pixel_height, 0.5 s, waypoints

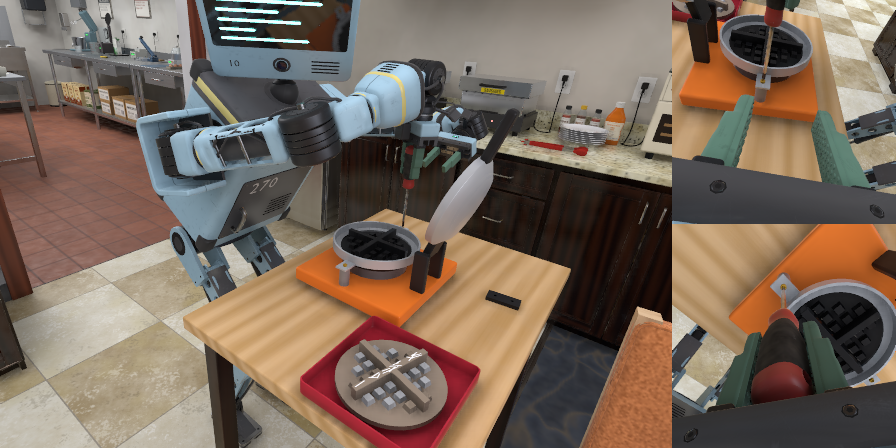R 187 285 919, -2 100 0, 37 1 -93, 32. L 285 310 1066, -62 38 -68, -74 0 68, 49. Base. Camera 520, 2 42 91, 100 -5 0

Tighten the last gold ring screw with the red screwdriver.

R408174224500502500468 L435163210500499500500 B500500500
